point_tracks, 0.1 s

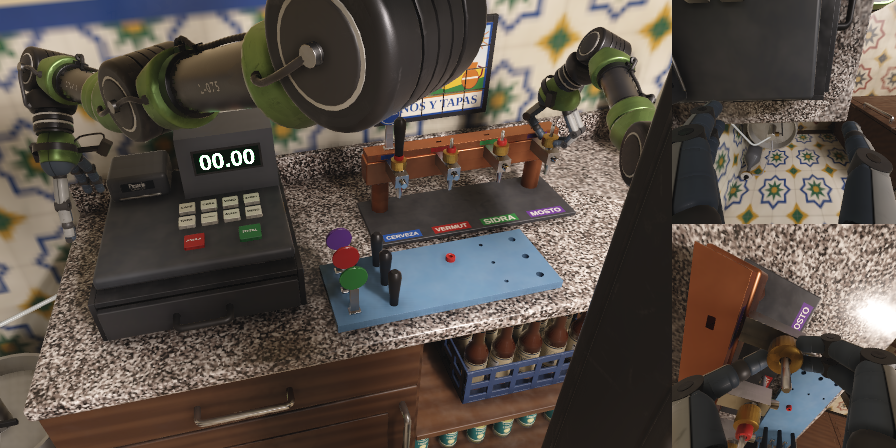R 490 -187 1229, 5 81 59, 68 40 -61, 25, tips 0 -22 128, 12 20 130, -12 21 131. L -456 -28 962, 4 80 60, 9 59 -80, 126, tips 0 75 145, 12 -74 147, -12 -74 147. Base. Camera 1687, -4 -80 -60
0: (558.7, 91.7, 1.159)
1: (539.5, 138.5, 1.243)
2: (557.7, 144.6, 1.216)
3: (0.000, -0.022, 0.128)
4: (0.012, 0.020, 0.130)
5: (-0.012, 0.021, 0.131)
10: (57.6, 148.1, 0.890)
11: (68.7, 231.9, 0.904)
12: (92.0, 185.2, 1.020)
13: (0.000, 0.075, 0.145)
14: (0.012, -0.074, 0.147)
15: (-0.012, -0.074, 0.147)
base: (0.000, 0.000, 0.000)

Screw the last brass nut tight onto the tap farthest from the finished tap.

0: (558.6, 91.4, 1.157)
1: (544.5, 138.0, 1.241)
2: (551.2, 144.1, 1.217)
3: (0.000, -0.016, 0.126)
4: (0.012, 0.015, 0.128)
5: (-0.012, 0.017, 0.129)
10: (57.5, 148.2, 0.890)
11: (68.6, 232.0, 0.904)
12: (91.9, 185.3, 1.020)
